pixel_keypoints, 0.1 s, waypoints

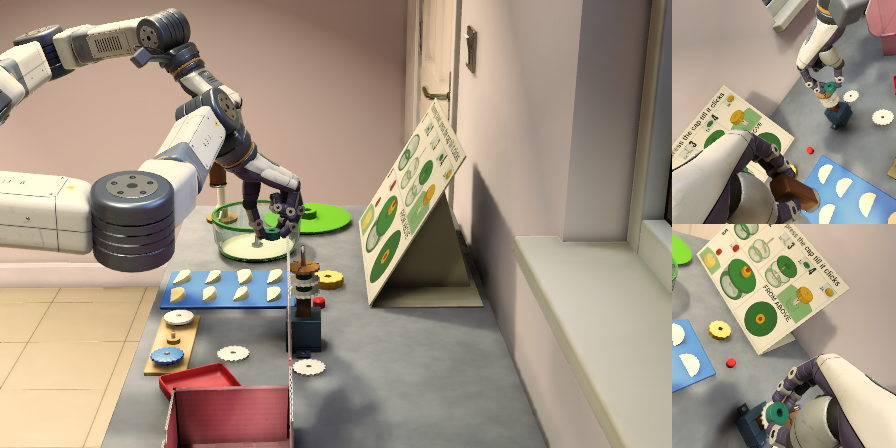R -101 8 1579, 0 94 34, 88 -17 45, 19, tips 16 30 124, 24 64 126, 7 64 126, -10 42 58, -22 41 53. L -207 -129 1748, 0 94 34, -92 -13 38, 18, tips 15 -30 124, 23 -63 125, 7 -63 125, -10 -43 56, -22 -42 51. Base. Camera 736, 0 -94 -34

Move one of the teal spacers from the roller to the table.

R404418516399527517412523514t501506499i499496499m500496499r500500500l500500500 L378287500375388498387389501t503481494i499511497m499508497r500500500l501501501 B500500500
